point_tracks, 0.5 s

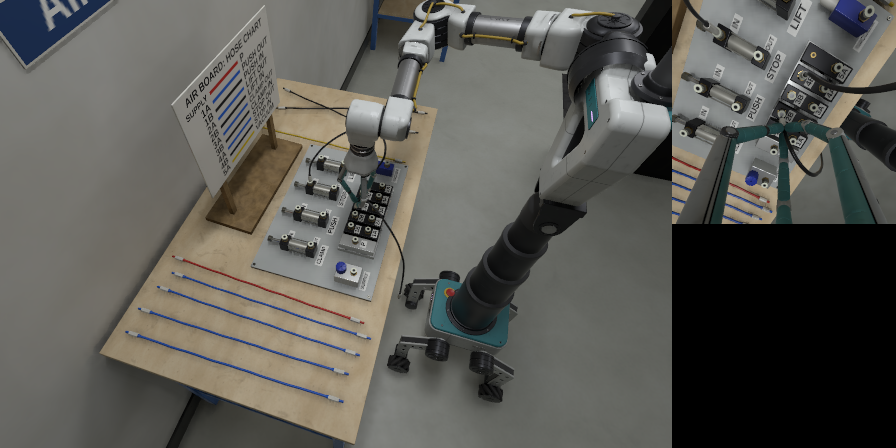R 63 -67 1085, 0 56 83, 94 27 -19, 4, tips 0 -7 200, 7 4 200, -8 4 201. Base. Camera 1841, -1 -56 -83
0: (359.3, 170.8, 0.985)
1: (353.2, 198.2, 1.087)
2: (361.2, 200.3, 1.083)
3: (0.000, -0.007, 0.200)
4: (0.007, 0.004, 0.200)
5: (-0.008, 0.004, 0.201)
base: (0.000, 0.000, 0.000)

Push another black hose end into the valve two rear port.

0: (358.8, 175.3, 1.002)
1: (353.5, 202.1, 1.103)
2: (360.1, 203.9, 1.099)
3: (0.000, 0.001, 0.197)
4: (-0.004, -0.002, 0.196)
5: (0.004, -0.002, 0.196)
